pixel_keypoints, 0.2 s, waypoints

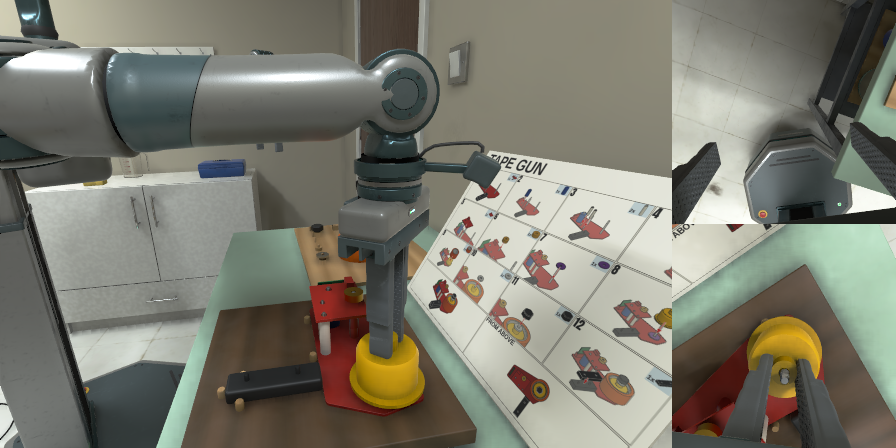R 58 129 397, 3 95 30, -51 27 -81, 23. L -224 -258 1165, 3 95 30, 60 22 -77, 128. Base. Camera 334, -3 -95 -30

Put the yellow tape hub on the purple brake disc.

R551519502558649512540686491 L430328500443386500423382500 B500500500
